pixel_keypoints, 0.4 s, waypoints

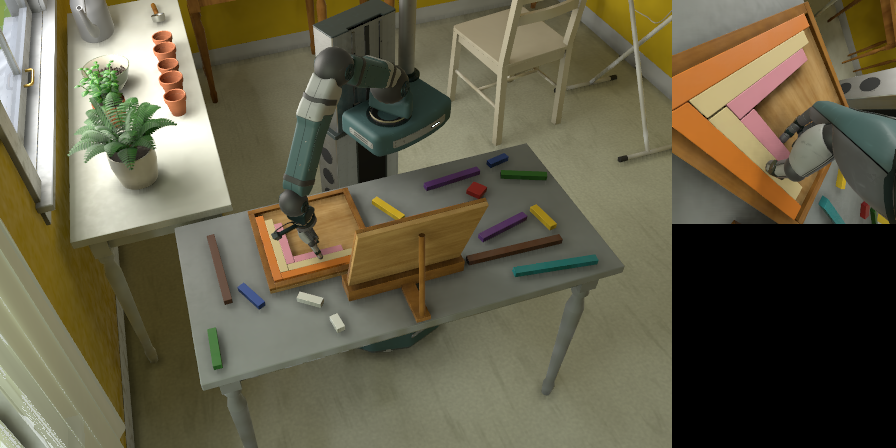R -52 79 1899, 44 81 39, -18 -35 92, 20, tips 15 22 124, 16 71 125, 7 43 74. Base. Camera 2216, -5 -69 -72

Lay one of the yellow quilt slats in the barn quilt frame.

R459474487485522490481517486t500500500i500500501m500500500 B500500500
